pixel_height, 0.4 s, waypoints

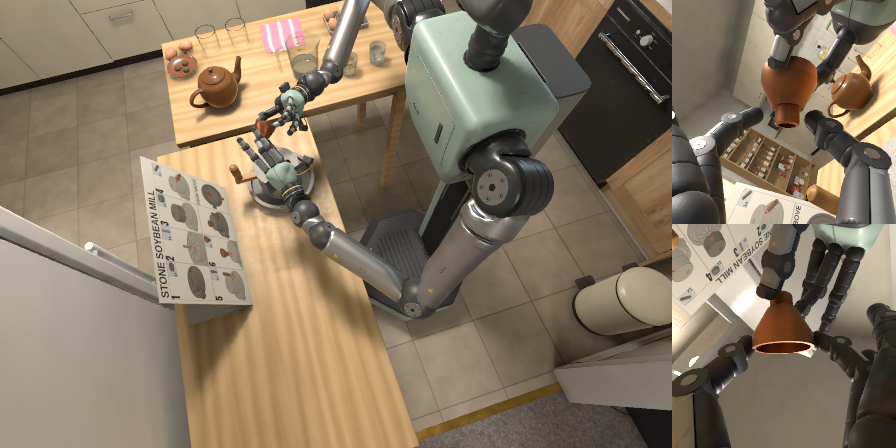R -219 797 661, -49 -23 -84, 82 -44 -37, 48, tips 0 -35 145, 23 78 145, 0 31 147, -23 81 144. L -228 811 611, -49 -23 84, 23 90 38, 37, tips 0 28 145, 23 -99 133, 0 -27 146, -23 -100 132. Base. Camera 1065, -3 91 41, 100 4 0

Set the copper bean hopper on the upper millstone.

R268115280509496501486t500511498i500499500m500482496 L261156239t500500500i500497497m500500500r500498498 B500500500
